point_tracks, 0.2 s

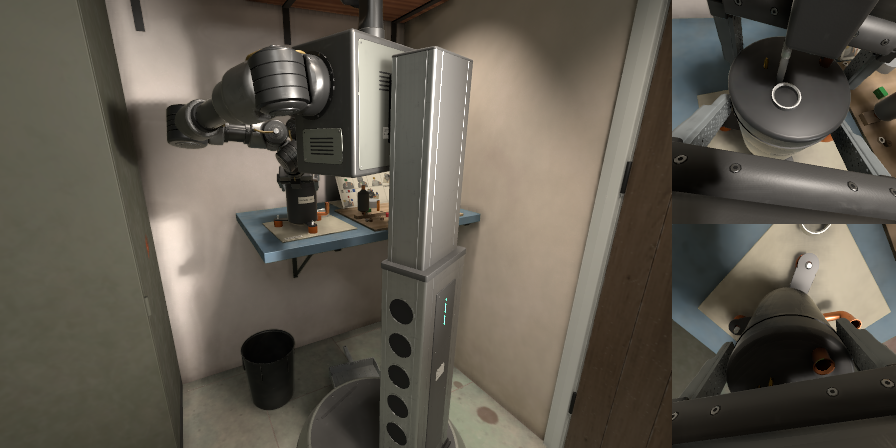R -132 -148 1200, 3 96 28, 100 -2 -1, 110. L -132 -134 1147, 2 34 94, 100 -2 -1, 110. Base. Camera 356, -3 -96 -28
0: (298.8, 152.5, 1.167)
1: (283.7, 184.9, 1.200)
2: (317.5, 184.1, 1.200)
10: (294.4, 169.9, 1.034)
11: (316.7, 185.9, 1.146)
12: (281.3, 186.8, 1.148)
base: (0.000, 0.000, 0.000)

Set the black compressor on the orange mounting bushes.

0: (298.4, 153.3, 1.159)
1: (284.3, 186.2, 1.186)
2: (316.0, 185.3, 1.187)
10: (295.5, 171.1, 1.046)
11: (315.6, 186.1, 1.160)
12: (283.2, 186.8, 1.159)
